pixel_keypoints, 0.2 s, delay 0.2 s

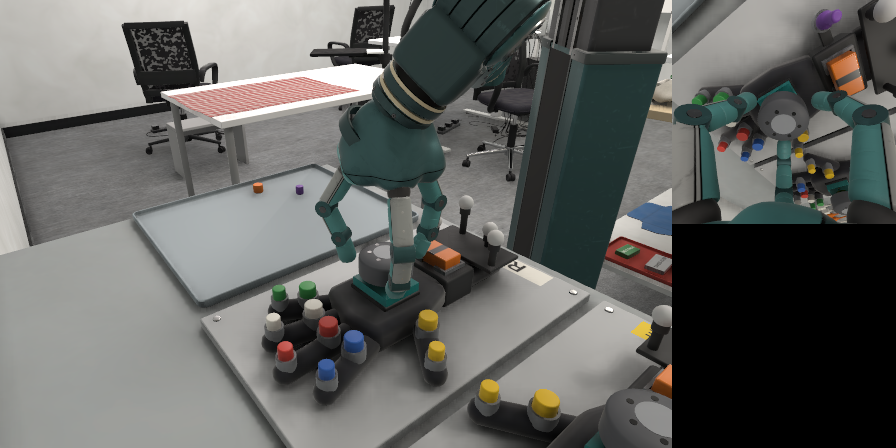R 52 35 459, 3 88 47, 91 18 -38, 68, tips 0 -42 152, 37 21 152, -37 21 152. Base. Camera 332, -3 -88 -47

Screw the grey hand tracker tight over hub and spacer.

R553361485508521489595549484t500500500i500500500m500500500 B500500500
